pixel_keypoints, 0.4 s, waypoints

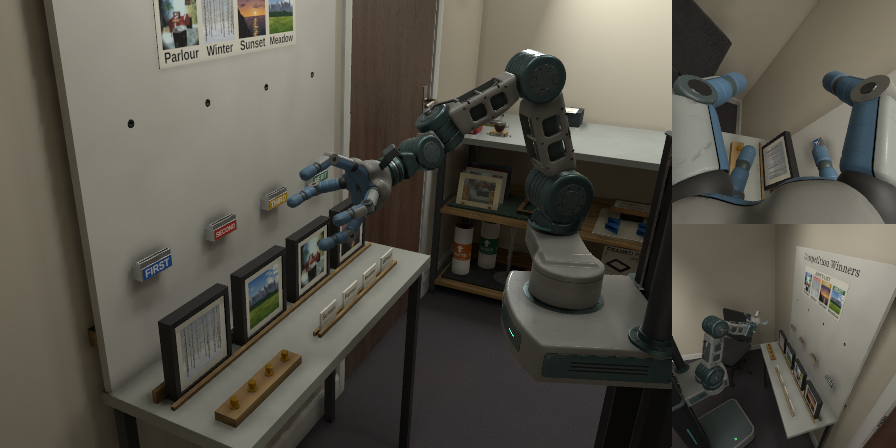R -33 -26 1116, -77 43 -47, -61 -25 76, 120, tips 0 -69 158, 70 0 158, 0 71 158, -71 0 158. Camera 809, 1 -92 -38

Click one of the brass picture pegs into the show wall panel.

R486474485456552514421516481t500519500i482500500m500482500r518500500
